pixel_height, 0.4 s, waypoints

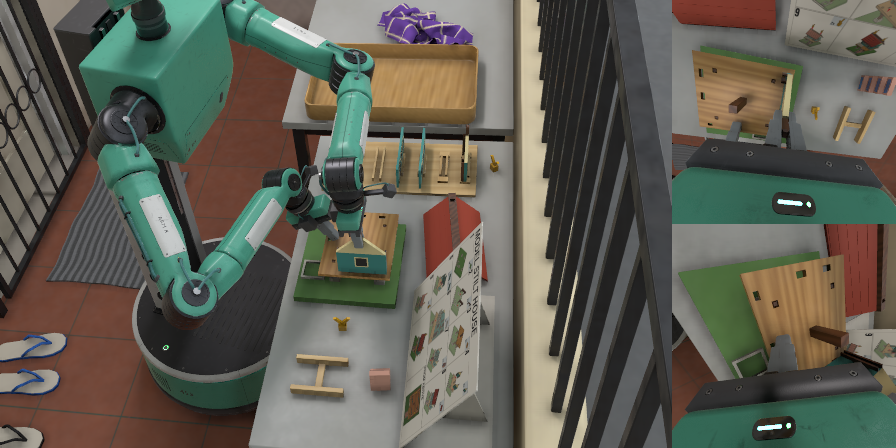R -132 1495 1338, 50 87 -2, 85 -49 -20, 0. L -66 1397 1227, 10 99 -2, -16 0 -99, 7. Base. Camera 1595, -6 74 67, 100 8 0

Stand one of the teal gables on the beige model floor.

R333235095500500501500 L358242189500500500493 B500500500
